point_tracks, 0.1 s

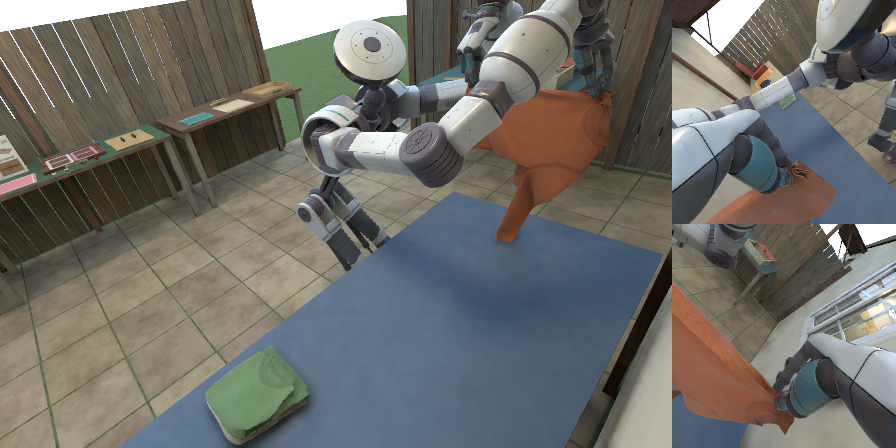R 660 -345 898, 35 88 32, 73 -47 50, 0, tips 22 44 155, 34 64 154, 5 63 156. L 434 -453 1117, 26 86 44, 73 -47 50, 0, tips 20 -45 154, 27 -65 155, 6 -64 155. Base. Camera 828, -15 -82 -56
0: (590.0, 37.1, 0.860)
1: (594.2, 87.9, 0.893)
2: (597.0, 85.7, 0.903)
3: (0.022, 0.044, 0.155)
4: (0.034, 0.064, 0.154)
5: (0.005, 0.063, 0.156)
10: (469.3, 37.8, 1.065)
11: (474.5, 78.4, 1.122)
12: (471.1, 80.1, 1.112)
13: (0.020, -0.045, 0.154)
14: (0.027, -0.065, 0.155)
15: (0.006, -0.064, 0.155)
base: (0.000, 0.000, 0.000)

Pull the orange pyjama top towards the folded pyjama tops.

0: (593.1, 28.3, 0.866)
1: (598.3, 78.8, 0.898)
2: (601.1, 76.6, 0.908)
3: (0.025, 0.077, 0.141)
4: (0.029, 0.046, 0.146)
5: (0.007, 0.052, 0.149)
10: (473.0, 30.2, 1.070)
11: (478.5, 71.0, 1.126)
12: (475.1, 72.6, 1.116)
13: (0.025, -0.078, 0.141)
14: (0.029, -0.042, 0.146)
15: (0.007, -0.056, 0.150)
